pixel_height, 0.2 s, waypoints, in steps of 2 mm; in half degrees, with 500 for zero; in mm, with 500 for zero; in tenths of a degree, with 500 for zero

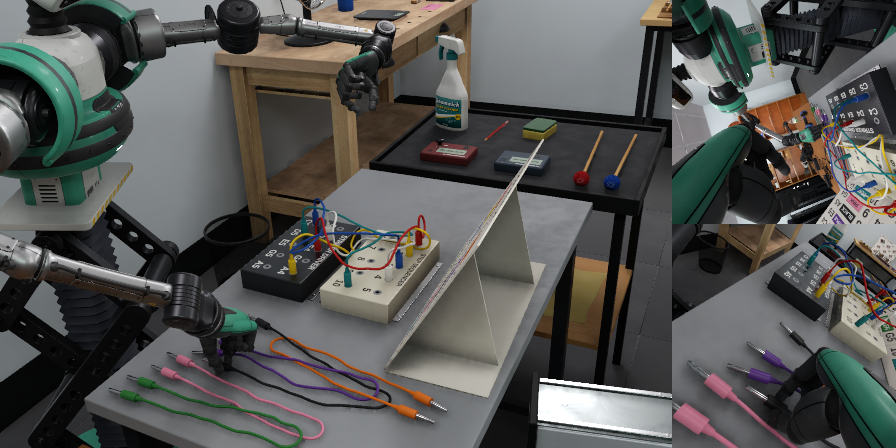R -237 732 942, -9 99 3, 46 1 89, 3, tips 15 34 125, 16 59 127, 6 44 63, -10 43 56, -22 41 51. L 26 476 1451, 24 43 -87, 96 1 27, 8, tips 15 -30 124, 15 -63 125, 6 -43 74, -10 -40 66, -22 -39 59. Base. Camera 1550, -3 46 89, 100 7 0

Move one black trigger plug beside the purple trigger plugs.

R223361409500500500502t500499499i500502499m500499501r500500500l500500500 L363106537500500500501t500500500i500500501m500500500r500500499l501499499 B500500500
